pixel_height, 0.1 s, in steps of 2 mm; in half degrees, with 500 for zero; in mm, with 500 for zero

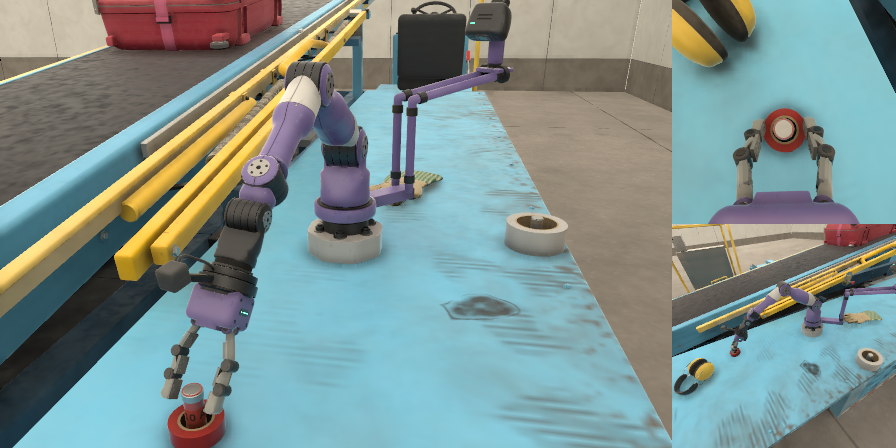R -161 386 478, -26 79 -55, -90 0 43, 46. Camera 1186, 0 36 93, 100 1 0

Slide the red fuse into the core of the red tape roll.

R190365418500500500520
